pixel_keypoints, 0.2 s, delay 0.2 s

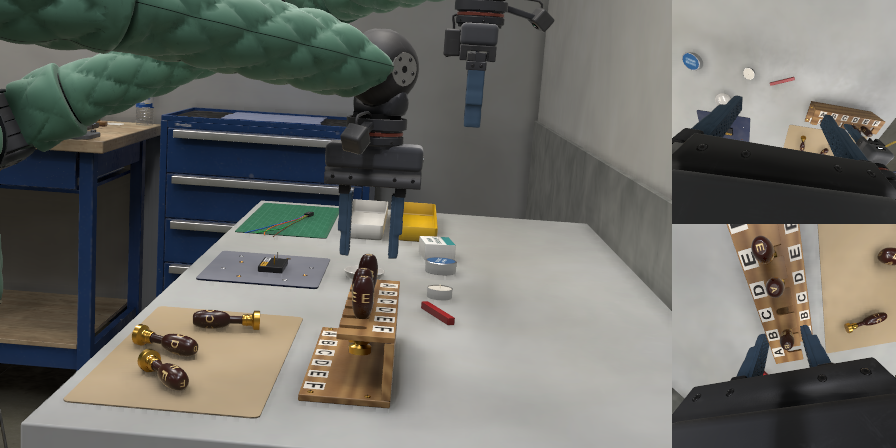R 39 26 1181, -6 98 17, -100 -7 7, 46. L 185 -147 1356, -6 98 18, -13 17 -98, 110. Camera 362, 6 -98 -17

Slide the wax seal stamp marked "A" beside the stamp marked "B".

R536381453558542454500536454 L642203499
